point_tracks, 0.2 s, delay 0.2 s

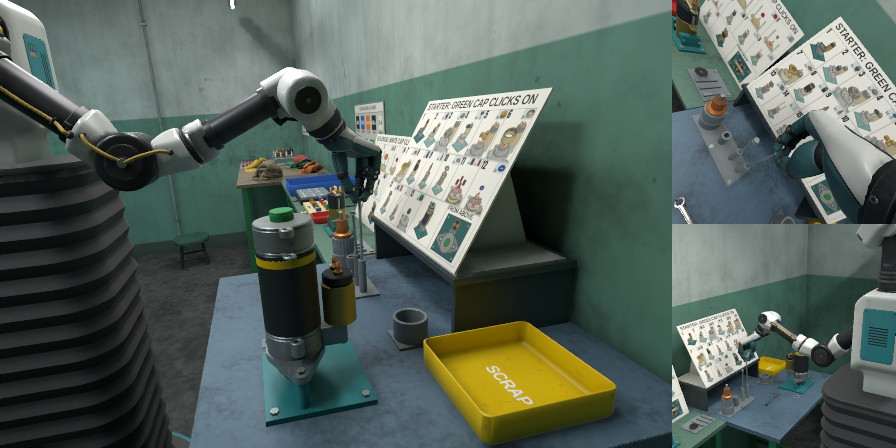R 43 -56 803, 16 95 26, 74 -29 61, 0, tips 14 38 124, 24 54 125, 6 53 125, -11 43 56, -22 41 51. Base. Camera 361, -7 -96 -25
0: (348.2, 131.5, 0.772)
1: (353.7, 195.3, 0.797)
2: (361.1, 192.7, 0.809)
3: (0.014, 0.038, 0.124)
4: (0.024, 0.054, 0.125)
5: (0.006, 0.053, 0.125)
6: (-0.011, 0.043, 0.056)
7: (-0.022, 0.041, 0.051)
base: (0.000, 0.000, 0.000)

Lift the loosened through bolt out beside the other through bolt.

0: (349.6, 150.2, 0.780)
1: (355.1, 212.7, 0.805)
2: (362.3, 210.0, 0.817)
3: (0.014, 0.044, 0.122)
4: (0.023, 0.050, 0.124)
5: (0.006, 0.049, 0.124)
7: (-0.021, 0.041, 0.051)
